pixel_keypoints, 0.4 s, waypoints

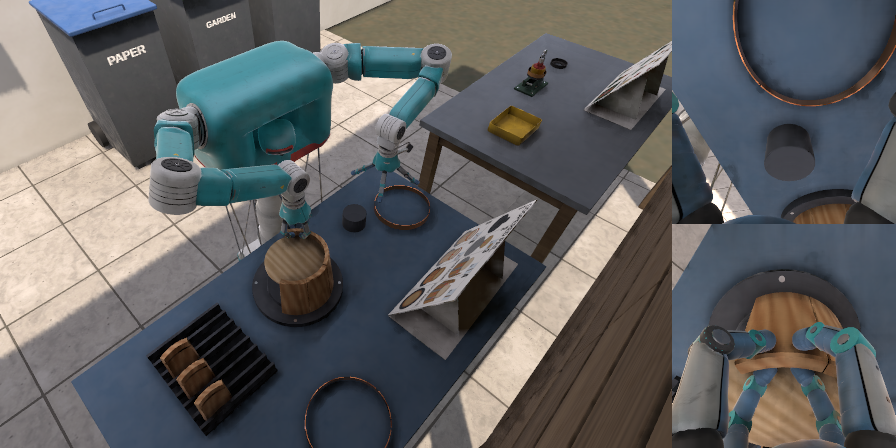R -111 20 1185, -1 62 78, 69 57 -45, 22, tips 0 -18 121, 18 0 121, 0 17 120, -17 0 120. L 158 -137 1358, 0 65 76, 98 17 -14, 126, tips 0 105 99, 104 0 100, 0 -104 100, -104 0 100. Base. Camera 1067, 1 -65 -76

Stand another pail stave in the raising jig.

R458468500453499505468519495t500486502i514500502m500514502r485500502 L550394500t500500500i501500499m500498498r498500498 B500500500
